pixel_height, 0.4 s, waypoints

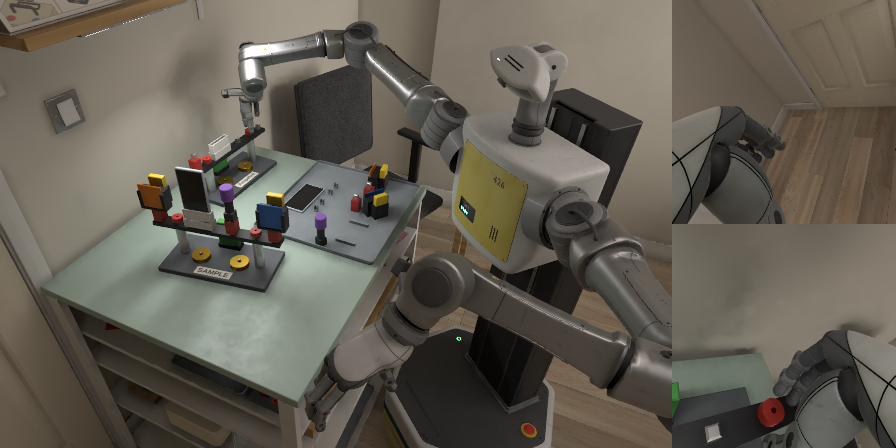R -288 718 1473, 0 100 0, -27 0 96, 38, tips 14 24 134, 25 78 135, 6 78 135, -11 43 71. L 26 639 415, 0 100 0, 93 0 38, 104, tips 9 10 133, 25 -112 135, 6 -113 135, -11 -113 131. Base. Camera 872, 0 61 79, 100 0 0

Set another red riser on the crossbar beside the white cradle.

R255121188500553499501t500499500i500500500m501501500r500500500 L353393233 B500500500
